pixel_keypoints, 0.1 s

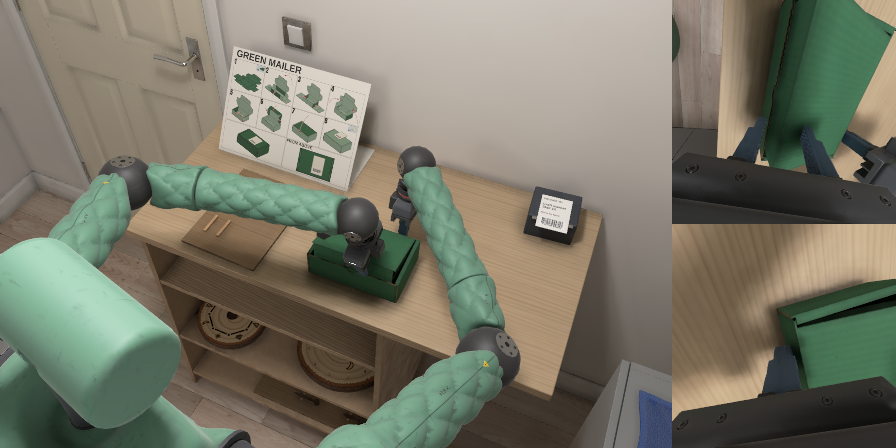R 166 31 1633, -10 81 58, -42 50 -76, 0. L 73 85 1505, 14 46 88, 40 -84 37, 46. Base. Camera 2172, -2 -67 -75

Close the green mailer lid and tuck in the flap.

R573458500567513502564521498 L530509512536542506525571500 B500500500
